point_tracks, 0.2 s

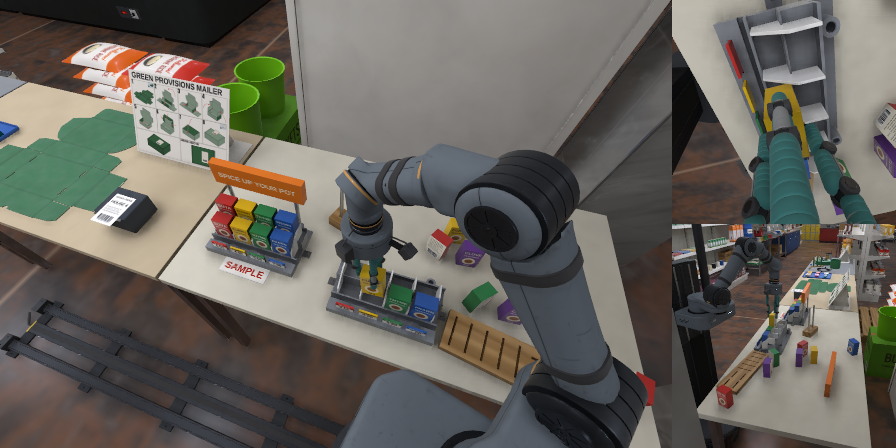R 83 120 725, 13 62 77, -18 -75 63, 42. Base. Camera 815, 0 -59 -81
0: (367.1, 244.5, 0.632)
1: (372.7, 284.2, 0.705)
2: (366.2, 262.0, 0.744)
base: (0.000, 0.000, 0.000)

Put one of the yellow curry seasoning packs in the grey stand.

0: (371.7, 248.7, 0.637)
1: (374.0, 286.2, 0.714)
2: (367.9, 265.1, 0.750)
